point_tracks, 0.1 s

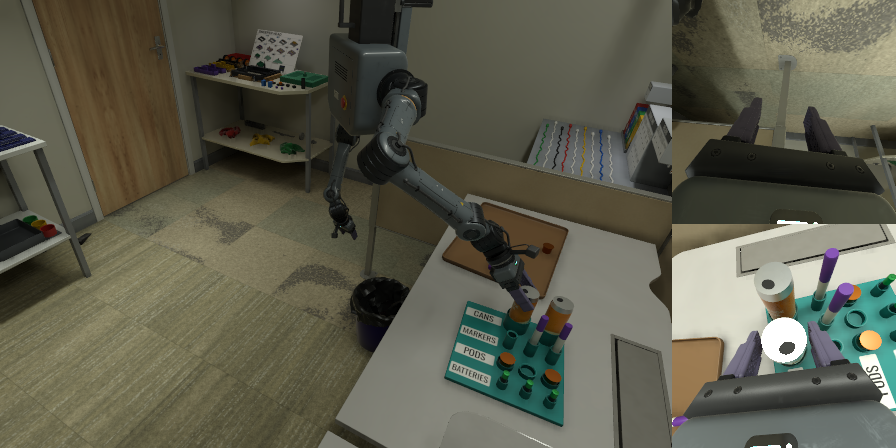R 516 198 1070, 59 80 12, -48 47 -74, 65. L 66 50 1986, 28 52 81, -77 -38 51, 60. Base. Camera 1581, 4 -83 -56
0: (503.4, 261.6, 1.056)
1: (529.6, 287.5, 1.102)
2: (525.6, 306.6, 1.039)
10: (341.9, 220.4, 1.889)
11: (342.0, 229.9, 2.006)
12: (354.8, 236.1, 1.966)
base: (0.000, 0.000, 0.000)

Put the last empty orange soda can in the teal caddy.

0: (503.4, 261.5, 1.056)
1: (529.6, 287.4, 1.101)
2: (525.6, 306.6, 1.039)
